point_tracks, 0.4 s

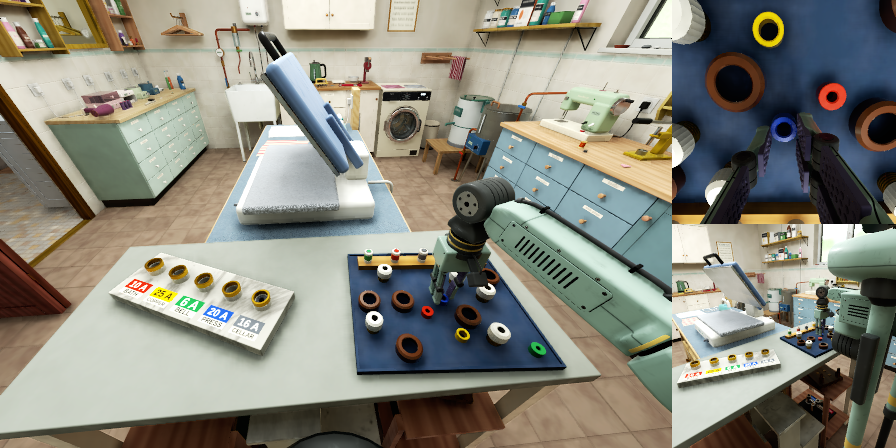R 246 155 558, 0 80 60, -100 1 -1, 23. Base. Camera 504, 0 -80 -60
0: (458.6, 252.7, 0.486)
1: (451.9, 290.5, 0.558)
2: (433.3, 290.7, 0.558)
base: (0.000, 0.000, 0.000)

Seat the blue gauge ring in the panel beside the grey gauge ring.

0: (432.7, 232.9, 0.457)
1: (428.0, 275.5, 0.530)
2: (410.7, 275.6, 0.529)
